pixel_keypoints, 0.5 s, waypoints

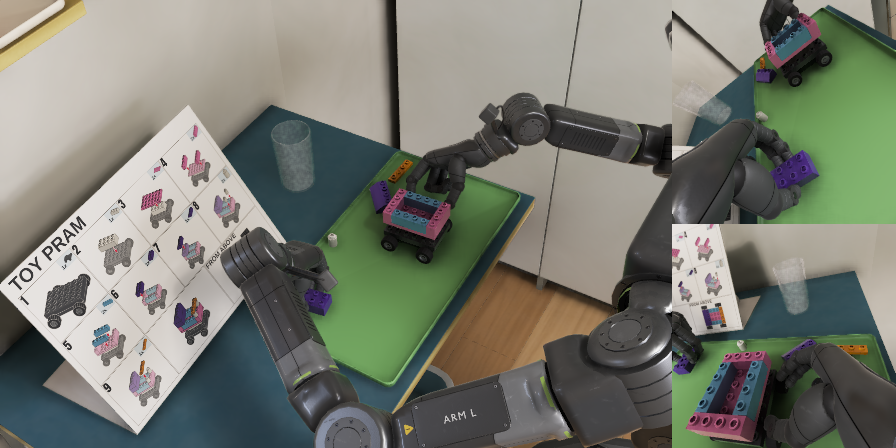R 161 -32 1403, -36 93 3, -78 -32 54, 44, tips 16 17 124, 24 76 125, 6 76 125, -10 40 66, -21 39 59. L -44 117 1304, 8 69 71, -39 68 -62, 26, tips 16 -26 124, 24 -67 125, 7 -67 125, -10 -40 61, -21 -40 55. Base. Camera 1034, -8 -70 -71

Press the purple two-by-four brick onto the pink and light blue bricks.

R615379502607484501574465503t493499501i500501500m500499500r500500500l500500500 L466512488471599491476577486t502481494i499511497m499510496r500500497l500499497 B500500500
